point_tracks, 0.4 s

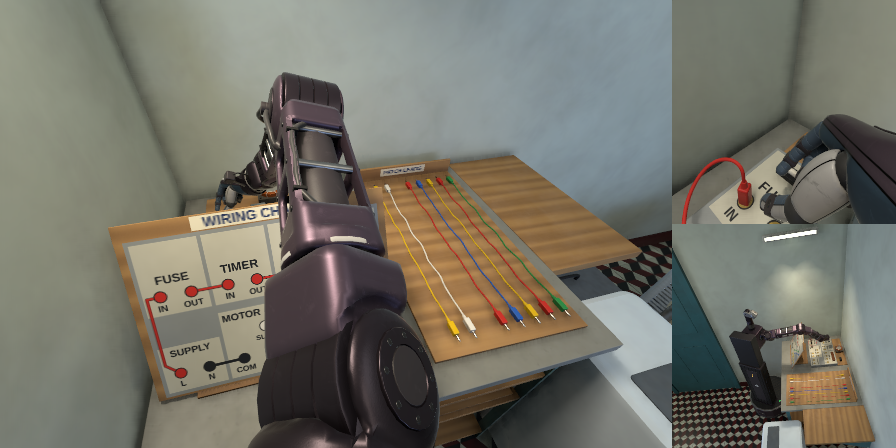R -279 -31 739, -49 81 33, -56 -58 59, 11, tips 13 23 104, 12 56 106, 6 37 62, -9 34 56, -18 33 50. Base. Head -80 42. Camera 569, 0 -74 -67
0: (238.6, 166.9, 0.700)
1: (221.7, 213.6, 0.730)
2: (217.3, 206.5, 0.748)
3: (0.013, 0.023, 0.104)
4: (0.012, 0.056, 0.106)
5: (0.006, 0.037, 0.062)
6: (-0.009, 0.034, 0.056)
7: (-0.018, 0.033, 0.050)
base: (0.000, 0.000, 0.000)
head: (-1.396, 0.734)

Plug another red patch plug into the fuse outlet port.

0: (235.3, 154.2, 0.678)
1: (218.1, 202.9, 0.708)
2: (213.6, 195.9, 0.726)
5: (0.005, 0.036, 0.062)
6: (-0.009, 0.033, 0.056)
